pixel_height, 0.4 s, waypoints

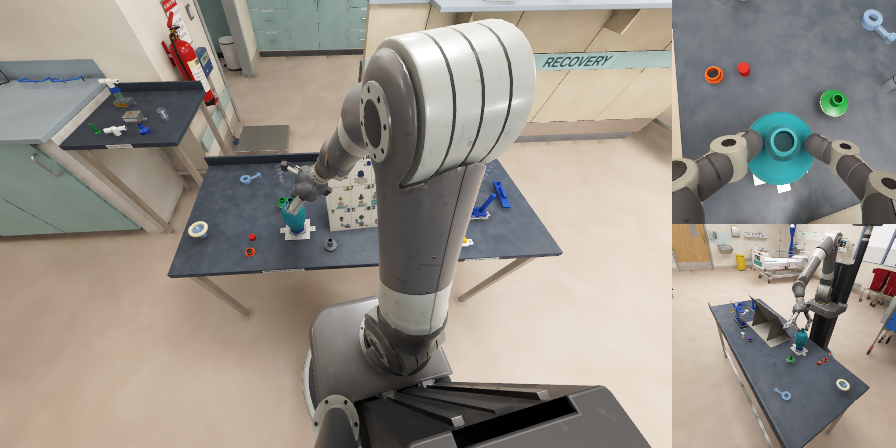R -149 591 504, -57 80 16, 20 -5 98, 37, tips 0 -31 175, 30 123 159, 0 29 178, -30 123 159. Base. Camera 782, 0 82 57, 100 0 0

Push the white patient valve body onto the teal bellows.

R291198198500500500501t500500500i500502499m500500500r500502498 B500500500
